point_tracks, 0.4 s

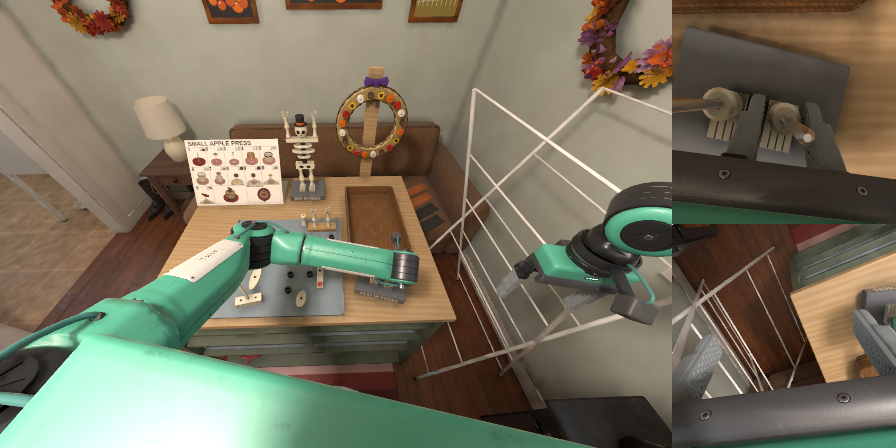R 380 135 422, 0 68 73, -98 -14 13, 110. L 184 162 754, 9 26 96, 98 14 -12, 31. Base. Head 11 47. Camera 747, 0 -68 -73
0: (589.3, 258.9, 0.335)
1: (574.9, 301.1, 0.414)
2: (499.3, 288.9, 0.431)
10: (396.1, 269.0, 0.638)
11: (397.5, 272.4, 0.751)
12: (382.1, 269.9, 0.757)
base: (0.000, 0.000, 0.000)
head: (0.188, 0.820)

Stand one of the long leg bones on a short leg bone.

0: (589.3, 259.0, 0.334)
1: (574.9, 301.1, 0.414)
2: (499.3, 288.9, 0.430)
10: (398.7, 267.7, 0.603)
11: (399.8, 271.5, 0.715)
12: (383.6, 268.9, 0.721)
head: (0.187, 0.820)
